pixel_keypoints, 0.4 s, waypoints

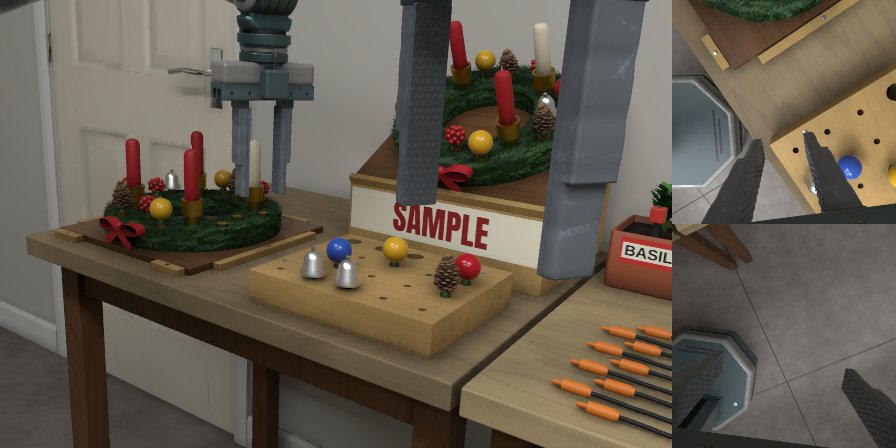R 77 -6 373, -4 96 26, 38 26 -89, 128. L -103 -52 954, -5 96 27, 86 -9 49, 43. Base. Camera 358, 4 -96 -26

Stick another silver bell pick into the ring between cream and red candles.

R665137499576439499736544499 L480372442501508436453510452 B500500500
